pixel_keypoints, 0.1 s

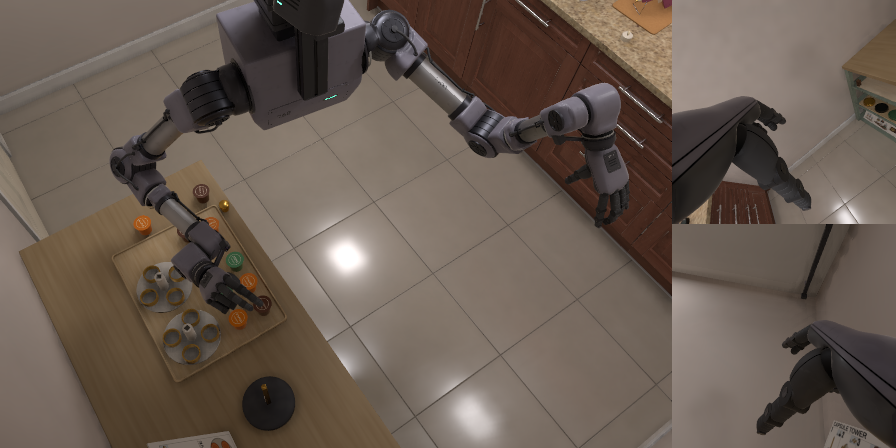R -179 172 1344, 84 54 -9, -2 -13 -99, 96, tips 15 -12 123, 26 105 124, 5 106 125, -11 40 66, -27 37 60. L 543 -51 1333, -2 50 87, -45 -78 44, 96, tips 15 12 123, 26 -105 124, 5 -106 125, -16 -106 122, -40 -102 103. Base. Camera 1614, 2 -50 -87

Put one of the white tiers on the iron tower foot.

R376589507424612528422637531t500500500i500500500m500500500r500500500l500500500 L769416500731433500764494500 B500500500
